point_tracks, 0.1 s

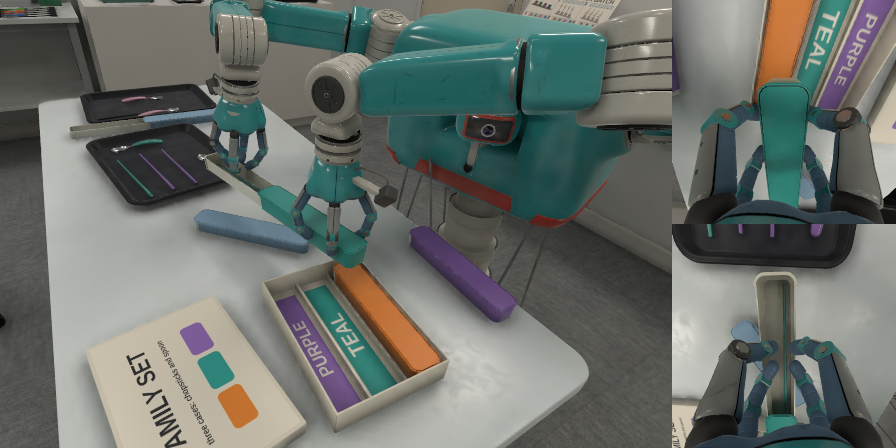R -176 -113 742, -17 74 65, 98 17 7, 21, tips 0 -17 123, 17 0 123, 0 17 123, -17 0 123. L -5 14 601, -6 82 58, -2 58 -82, 56, tips 0 35 122, 35 0 122, 0 -35 123, -35 0 122. Base. Camera 455, 6 -82 -57
0: (239.3, 98.8, 0.665)
1: (226.7, 158.9, 0.741)
2: (249.3, 162.9, 0.744)
3: (0.000, -0.017, 0.123)
4: (0.017, 0.000, 0.123)
5: (0.000, 0.017, 0.123)
6: (-0.017, 0.000, 0.123)
10: (336.3, 158.8, 0.532)
11: (330.5, 249.1, 0.569)
12: (332.0, 218.1, 0.632)
13: (0.000, 0.035, 0.122)
14: (0.035, 0.000, 0.122)
15: (0.000, -0.035, 0.123)
16: (-0.035, 0.000, 0.122)
base: (0.000, 0.000, 0.000)

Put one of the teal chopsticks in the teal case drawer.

0: (239.3, 97.3, 0.663)
1: (226.5, 157.7, 0.739)
2: (249.5, 161.8, 0.742)
3: (0.000, -0.018, 0.123)
4: (0.018, 0.000, 0.123)
5: (0.000, 0.018, 0.123)
10: (336.4, 158.9, 0.532)
11: (330.5, 245.8, 0.576)
12: (331.8, 220.8, 0.626)
13: (0.000, 0.008, 0.111)
14: (-0.002, 0.003, 0.104)
15: (0.002, 0.002, 0.105)
16: (0.002, 0.003, 0.103)
